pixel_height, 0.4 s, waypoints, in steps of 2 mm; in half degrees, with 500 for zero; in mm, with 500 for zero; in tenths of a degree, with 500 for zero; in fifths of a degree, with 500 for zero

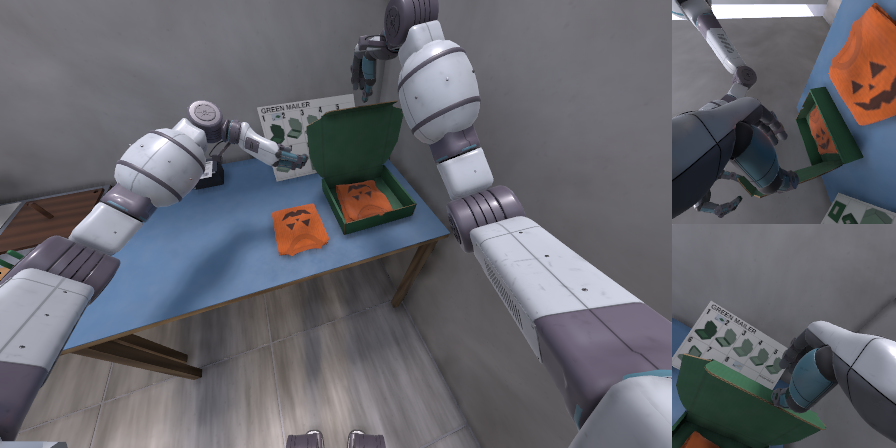R 81 269 775, -7 97 23, -31 -24 92, 39, tips 21 28 153, 30 88 155, 6 88 155. L -140 420 645, 62 49 61, -69 -2 72, 61, tips 22 -17 153, 30 -99 154, 6 -99 154. Base. Head 0 50. Camera 1457, 0 77 64, 100 0 0

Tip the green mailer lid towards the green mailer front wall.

R359091589489500497501t500500500i500500500m500500500 L293154518500500500501t500500500i500500500 B500500500
